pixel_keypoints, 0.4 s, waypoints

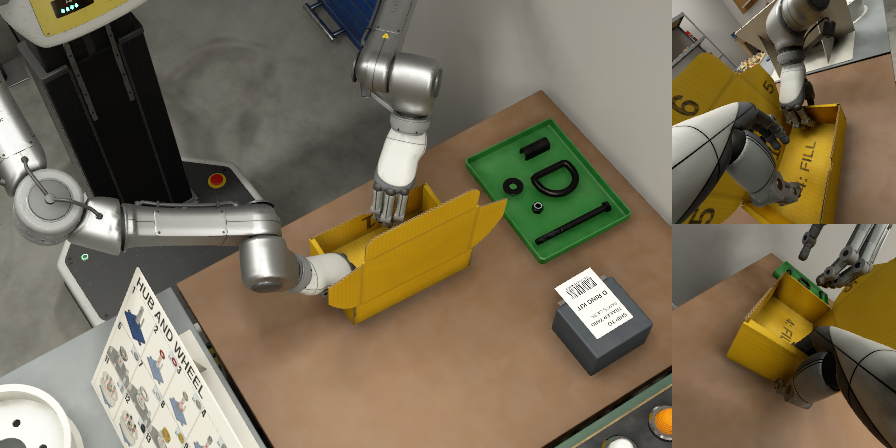R -9 124 1842, 6 53 84, 92 -36 17, 4, tips 19 51 131, 25 70 134, 7 73 134, -11 75 131. L 95 -41 1801, 6 54 84, 29 -82 50, 56, tips 13 -15 134, 25 -87 135, 7 -87 135, -11 -88 131. Base. Camera 1646, -5 -53 -85

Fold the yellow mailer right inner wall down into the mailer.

R490551500489605501498599500t496526486i497480492m500493498r500495498 L552403500559435501547492499t500500500i500500500m500500500r500500500 B500500500
